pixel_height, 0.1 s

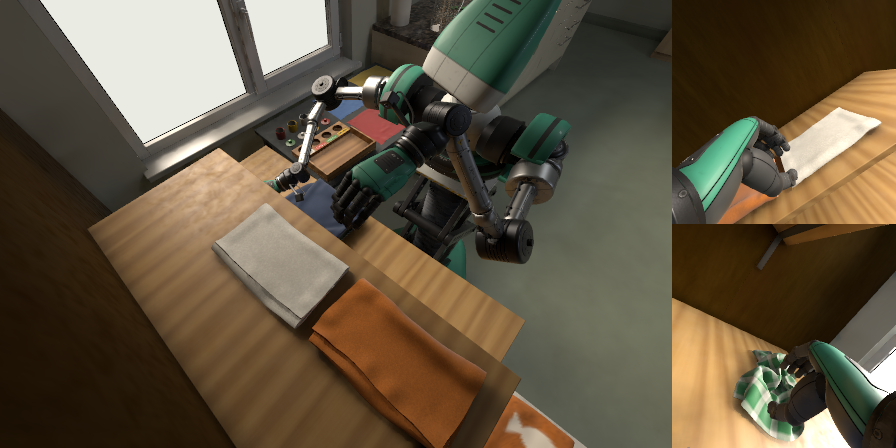R -346 851 680, -52 84 -18, -80 -55 -26, 52, tips 15 14 124, 21 80 126, 4 80 125, -12 80 122, -28 83 109. L -3 435 340, -42 89 -18, 69 44 58, 28, tips 15 -25 124, 21 -68 125, 4 -68 126, -13 -69 121, -27 -71 109. Base. Camera 949, -5 81 58, 100 6 0

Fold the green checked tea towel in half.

R253214078501506498501t500499500i500500500m500500500r500500500l500500500 L347209514500500500501t500501500i500500500m500500500r500500500l500500500
